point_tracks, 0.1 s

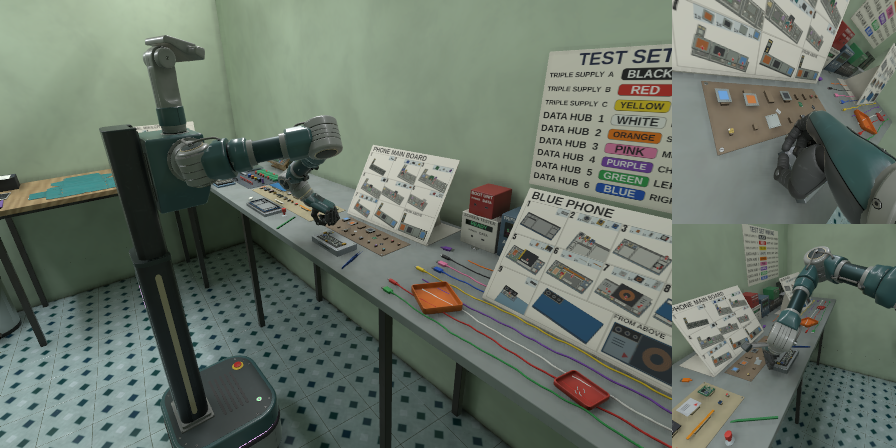R -32 11 1355, 10 91 40, 97 -1 -23, 0, tips 18 37 106, 19 56 107, 6 43 73, -10 40 65, -21 39 59. Base. Camera 565, -5 -92 -39
0: (322.5, 195.3, 1.307)
1: (323.6, 226.1, 1.357)
2: (328.9, 226.1, 1.353)
3: (0.018, 0.037, 0.106)
4: (0.019, 0.056, 0.107)
5: (0.006, 0.043, 0.073)
6: (-0.010, 0.040, 0.065)
7: (-0.021, 0.039, 0.059)
base: (0.000, 0.000, 0.000)

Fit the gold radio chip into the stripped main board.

0: (324.0, 194.3, 1.322)
1: (324.8, 224.9, 1.371)
2: (330.2, 224.5, 1.369)
3: (0.017, 0.037, 0.106)
4: (0.019, 0.057, 0.108)
5: (0.006, 0.043, 0.075)
6: (-0.010, 0.040, 0.066)
7: (-0.021, 0.039, 0.060)
